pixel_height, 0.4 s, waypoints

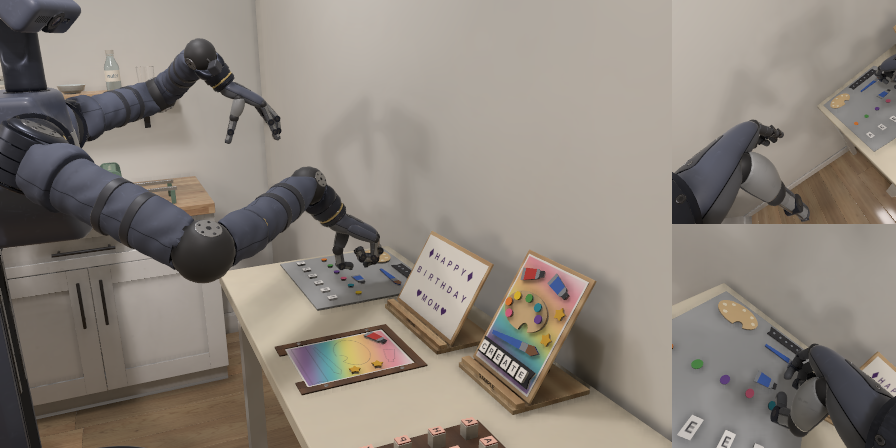R 31 458 1174, 0 100 0, 95 0 32, 10, tips 18 29 107, 17 65 108, 7 43 74, -10 40 66, -22 39 60. L -208 215 1455, 0 100 0, -95 0 -30, 96, tips 15 12 123, 21 -106 124, 4 -106 125, -13 -107 122, -28 -104 102. Camera 495, -1 29 96, 100 4 0

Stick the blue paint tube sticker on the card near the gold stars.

R358275014501494500501t500500499i500500500m500500500r500500500l500500500 L252136280
